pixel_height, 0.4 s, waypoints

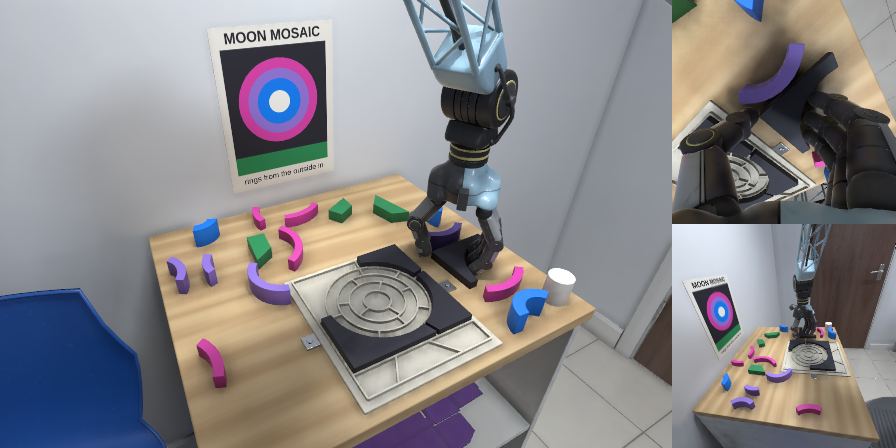R 206 445 592, 1 100 -1, 96 -1 -27, 63, tips 0 -47 176, 30 39 178, 0 39 178, -30 40 179. Base. Camera 470, 0 55 84, 100 1 0

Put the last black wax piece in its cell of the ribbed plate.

R451249026500500500480t500500499i500500499m500491499r500499500
